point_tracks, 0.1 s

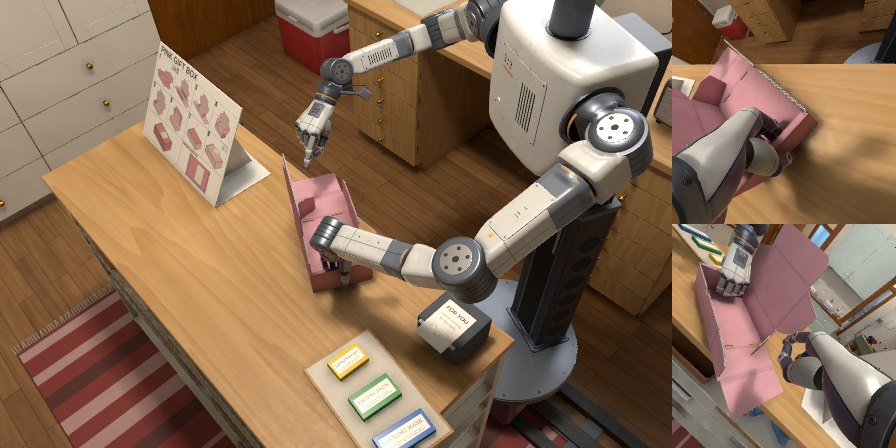R -53 -187 1646, -6 79 62, -54 50 -68, 0, tips 33 78 95, 29 110 121, 5 41 64, -10 38 59, -22 37 55. L 23 133 1493, 8 84 54, -3 55 -84, 5, tips 16 -38 123, 20 -60 124, 4 -57 124, -12 -51 119, -28 -58 109. Base. Camera 2092, -7 -64 -77
0: (316.9, 112.8, 1.572)
1: (317.1, 151.5, 1.653)
2: (312.9, 154.6, 1.639)
3: (0.033, 0.078, 0.095)
4: (0.029, 0.110, 0.121)
5: (0.005, 0.041, 0.064)
6: (-0.010, 0.038, 0.059)
7: (-0.022, 0.037, 0.055)
10: (340.5, 237.2, 1.428)
11: (344.2, 281.3, 1.483)
12: (344.4, 274.9, 1.504)
13: (0.016, -0.038, 0.123)
14: (0.020, -0.060, 0.124)
15: (0.004, -0.057, 0.124)
16: (-0.012, -0.051, 0.119)
17: (-0.028, -0.058, 0.109)
base: (0.000, 0.000, 0.000)

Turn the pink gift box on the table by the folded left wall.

0: (316.9, 112.8, 1.572)
1: (317.1, 151.5, 1.653)
2: (312.9, 154.6, 1.640)
3: (0.033, 0.079, 0.095)
5: (0.005, 0.041, 0.063)
7: (-0.022, 0.038, 0.055)
10: (341.2, 237.0, 1.429)
11: (344.0, 280.7, 1.485)
12: (344.5, 275.6, 1.502)
13: (0.014, -0.061, 0.112)
14: (0.020, -0.049, 0.121)
15: (0.004, -0.051, 0.121)
16: (-0.012, -0.050, 0.118)
